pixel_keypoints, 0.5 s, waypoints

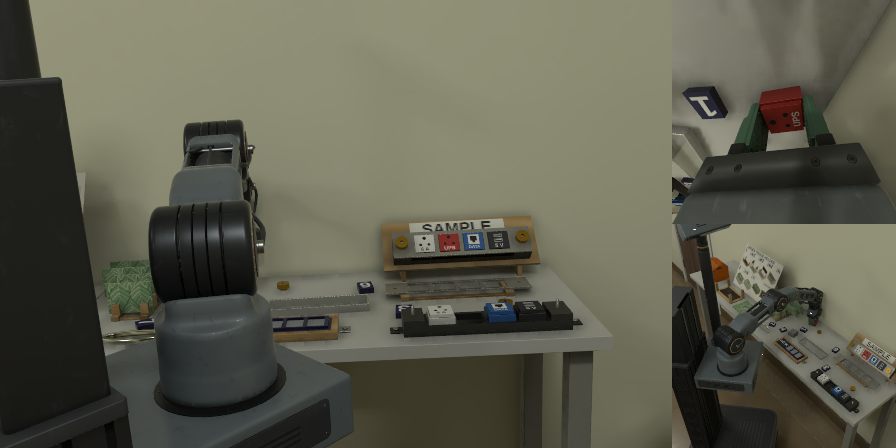R -201 107 1424, 7 97 24, -35 -20 91, 44. Base. Camera 458, -6 -97 -24

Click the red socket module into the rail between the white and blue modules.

R412451453426536477414523465 B500500500
